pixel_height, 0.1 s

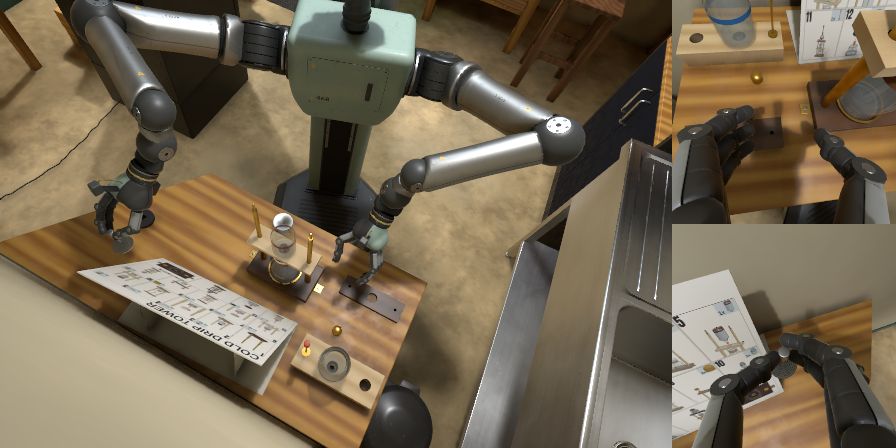R -426 812 382, -50 69 -52, -73 -2 68, 8, tips 0 -13 144, 23 5 144, 0 12 148, -23 84 143. L 123 939 361, -38 76 -52, -80 1 60, 69, tips 0 44 145, 23 -42 147, 0 -42 147, -23 -42 147. Base. Camera 1039, 8 89 46, 100 -9 0

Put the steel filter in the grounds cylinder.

R131225253501498500492t500507497i500500500m500488496r500498501 L350266100500500500501t500500500i500500500m500500500r500500500 B500500500
